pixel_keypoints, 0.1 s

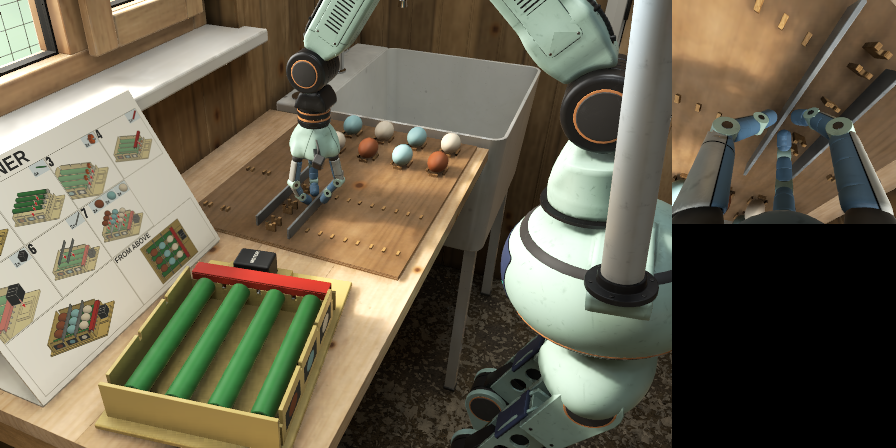R -40 -57 1213, 0 84 54, -91 -22 34, 20, tips 0 -18 147, 16 9 147, -15 9 146. Base. Camera 650, 0 -84 -55

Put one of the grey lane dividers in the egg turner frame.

R479373501490461500468453502t500500500i500500500m500500500
